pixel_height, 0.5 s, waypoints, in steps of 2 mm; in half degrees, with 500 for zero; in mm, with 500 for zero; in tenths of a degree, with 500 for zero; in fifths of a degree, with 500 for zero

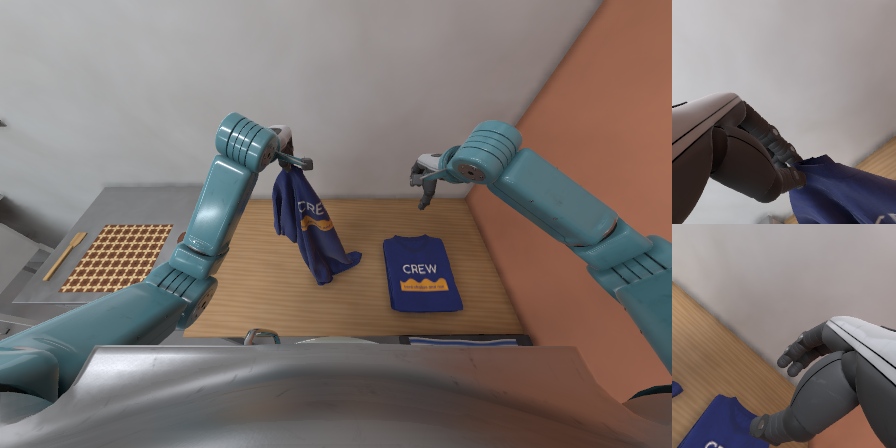R 202 404 376, 0 100 0, 0 0 100, 60, tips 15 9 125, 21 84 125, 4 84 126. L -119 369 445, 0 97 26, 0 26 -97, 0, tips 15 -32 124, 21 -47 125, 4 -48 125. Base. Head 0 55. Camera 1766, 0 82 57, 100 0 0

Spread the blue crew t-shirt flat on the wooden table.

R418192681500500500501t500500500i500500500m500500500 L287162699t505461482i496523486m501513492 B500500500
